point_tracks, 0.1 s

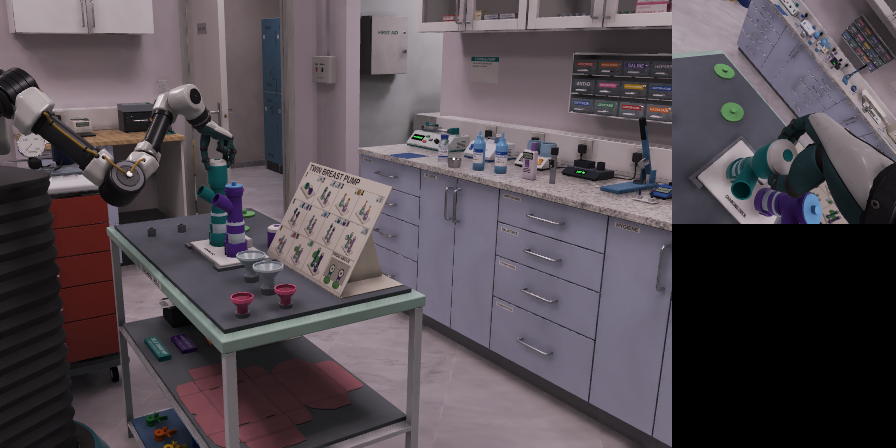R -351 -177 1987, 2 97 23, 69 -18 70, 50, tips 14 13 124, 24 77 126, 6 79 125, -10 43 56, -22 42 51. Base. Camera 613, 0 -97 -26
0: (213.8, 122.2, 1.958)
1: (206.4, 164.5, 1.962)
2: (225.7, 161.8, 2.011)
3: (0.014, 0.013, 0.124)
4: (0.024, 0.077, 0.126)
5: (0.006, 0.079, 0.125)
6: (-0.010, 0.043, 0.056)
7: (-0.022, 0.042, 0.051)
base: (0.000, 0.000, 0.000)

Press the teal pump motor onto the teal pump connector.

0: (213.8, 122.1, 1.958)
1: (206.4, 164.5, 1.962)
2: (225.9, 161.6, 2.011)
3: (0.014, 0.011, 0.124)
4: (0.024, 0.079, 0.126)
5: (0.006, 0.081, 0.125)
